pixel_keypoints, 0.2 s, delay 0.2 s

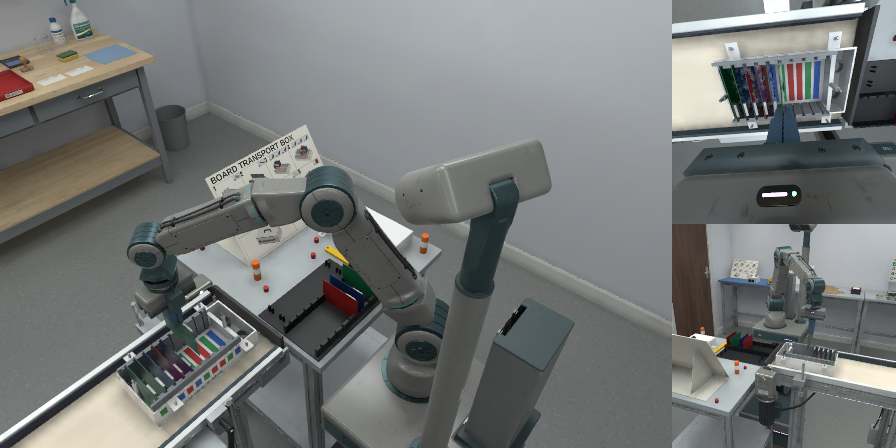R -349 211 1086, 2 76 64, 66 -50 57, 1. Base. Camera 1090, -1 -76 -65

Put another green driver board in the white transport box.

R328594509339652510343647507 B500500500
